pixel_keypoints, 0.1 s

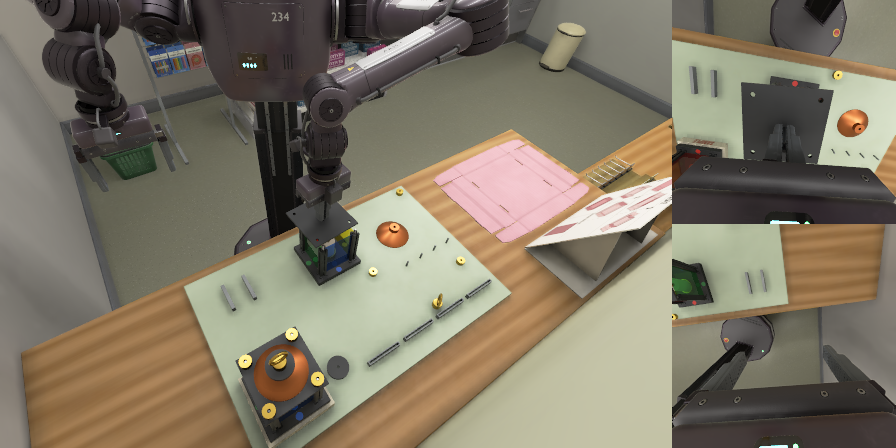R -376 -95 657, -6 63 78, -86 37 -35, 110. L -31 -24 801, -6 63 78, 79 -45 42, 5. Base. Camera 818, 6 -62 -78

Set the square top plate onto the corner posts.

R274343500 L496428522497480518490485522 B500500500
